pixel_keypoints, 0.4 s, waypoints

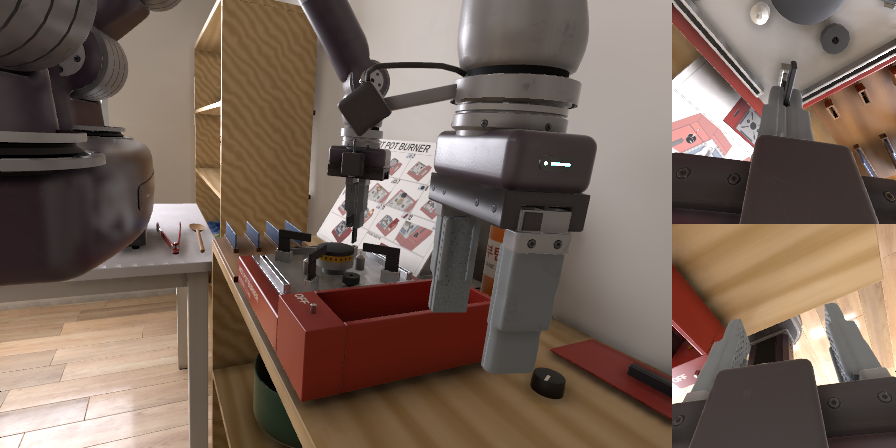R 94 64 263, -7 97 21, 16 22 -96, 69. L 33 -7 672, -7 97 21, -94 -14 33, 3. Base. Camera 262, 7 -97 -22

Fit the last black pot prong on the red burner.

R667370500 L523391497512495496522497498 B500500500
